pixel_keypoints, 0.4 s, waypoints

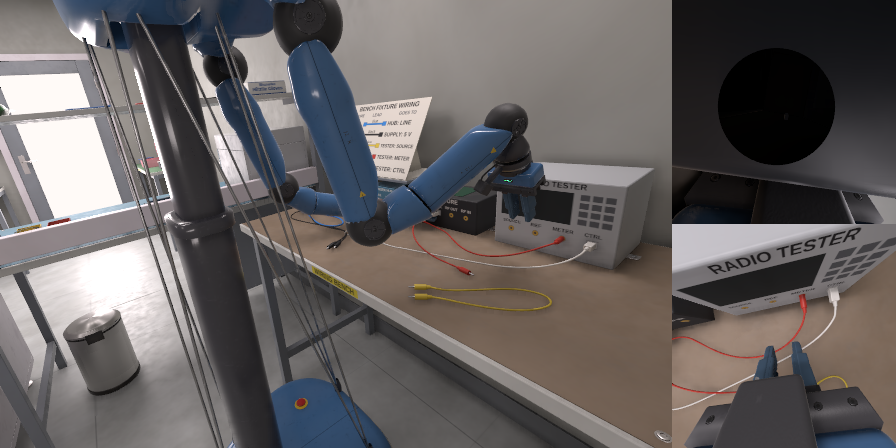R 420 -25 750, 43 75 51, 57 21 -79, 24. L 308 -34 1065, 86 9 -50, -10 -94 -33, 24. Base. Camera 403, -11 -94 -33

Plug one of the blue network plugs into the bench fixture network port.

L530439520563453539558470543 B500500500
